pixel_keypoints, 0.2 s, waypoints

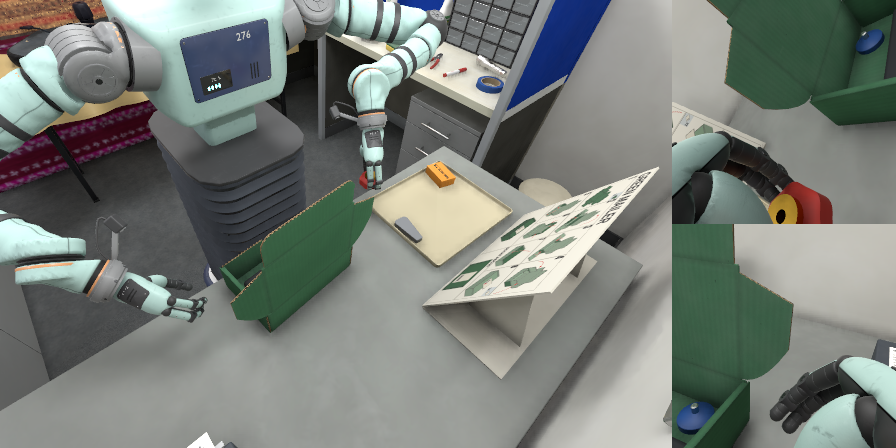R -247 123 597, 42 17 89, 72 54 -44, 30, tips 13 18 104, 18 60 105, 3 61 105. L 79 -106 809, 3 66 75, -17 -74 65, 40, tips 13 -10 105, 18 -63 105, 3 -63 106. Base. Camera 1484, 3 -66 -75

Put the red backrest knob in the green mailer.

R291607500349589502366619498t500499500i501500500 L522375482521431478522451488t502474495i499516496m501510498 B500500500
